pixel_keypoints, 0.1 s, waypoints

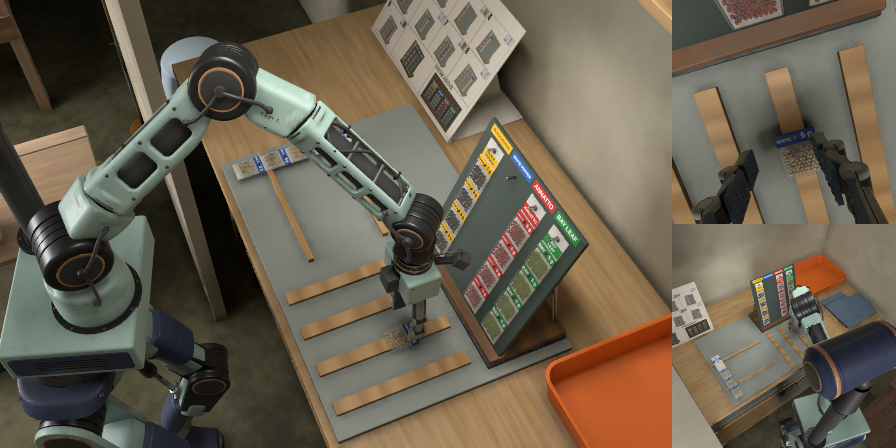R 127 164 1411, 2 59 80, 37 74 -56, 57. Base. Camera 1303, -3 -60 -80

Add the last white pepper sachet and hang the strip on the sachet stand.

R576591497564618498582671498 B500500500
